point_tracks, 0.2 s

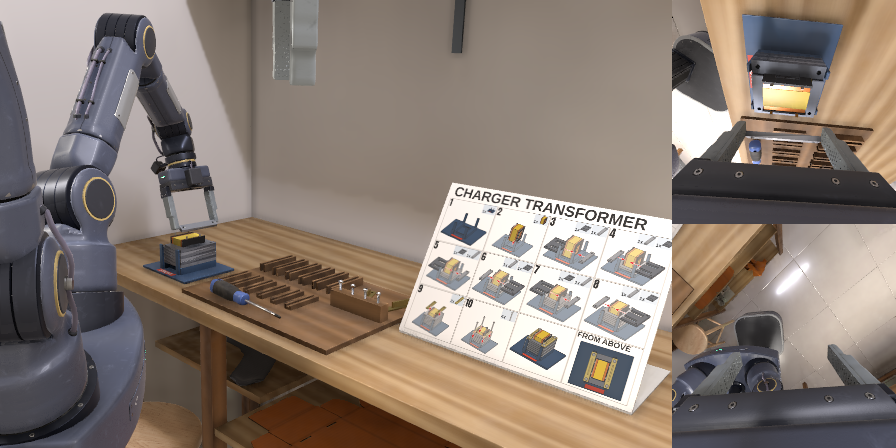R -40 -141 599, -3 97 25, 20 25 -95, 110. L -321 -7 1494, 22 98 -1, 67 -15 73, 96. Base. Camera 493, 3 -97 -25
0: (293.6, -74.6, 0.569)
1: (282.2, 66.5, 0.660)
2: (302.5, 70.0, 0.537)
10: (182.1, 168.3, 1.495)
11: (214.0, 216.4, 1.536)
12: (171.8, 223.7, 1.452)
base: (0.000, 0.000, 0.000)

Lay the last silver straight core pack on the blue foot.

0: (292.9, -74.7, 0.569)
1: (281.7, 66.3, 0.660)
2: (301.9, 69.8, 0.537)
10: (162.3, 168.4, 1.542)
11: (197.2, 213.2, 1.571)
12: (156.5, 220.3, 1.490)
